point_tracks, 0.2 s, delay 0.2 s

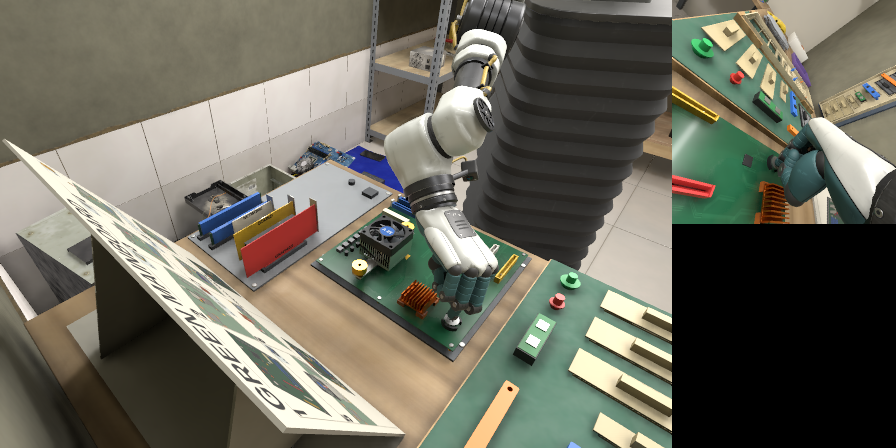R 155 116 529, -13 94 32, 58 34 -74, 0, tips 21 44 80, 18 46 124, 6 43 74, -10 40 66, -23 39 60. Base. Camera 441, 1 -78 -62
0: (474.3, 226.0, 0.491)
1: (446.1, 307.1, 0.537)
2: (458.1, 314.7, 0.522)
3: (0.021, 0.044, 0.080)
4: (0.018, 0.046, 0.124)
5: (0.006, 0.043, 0.074)
6: (-0.010, 0.040, 0.066)
7: (-0.023, 0.039, 0.060)
base: (0.000, 0.000, 0.000)

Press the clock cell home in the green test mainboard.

0: (471.7, 232.2, 0.497)
1: (444.0, 311.9, 0.543)
2: (455.8, 319.5, 0.528)
3: (0.021, 0.044, 0.081)
4: (0.018, 0.048, 0.124)
5: (0.006, 0.043, 0.075)
